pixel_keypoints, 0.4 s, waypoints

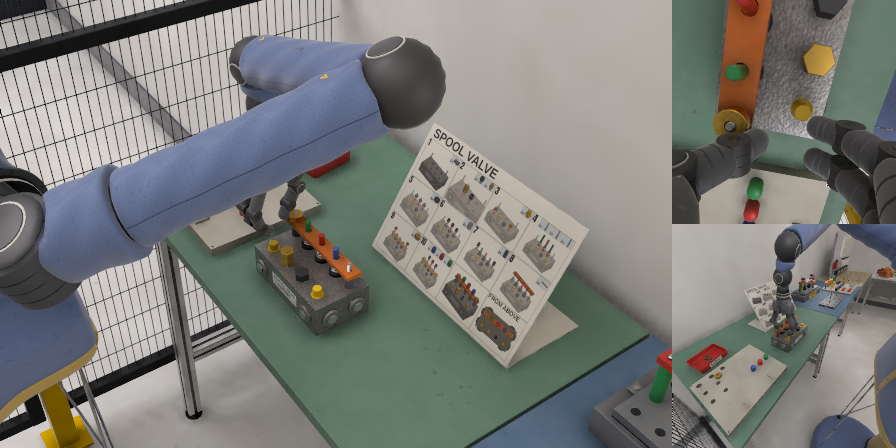R -124 -15 1702, 1 77 63, -74 43 -52, 30, tips 0 -24 175, 15 29 178, -15 29 178. Base. Camera 1174, 0 -78 -63

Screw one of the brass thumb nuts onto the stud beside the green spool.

R450407509463471509441489507t500495502i500498500m500498500 B500500500
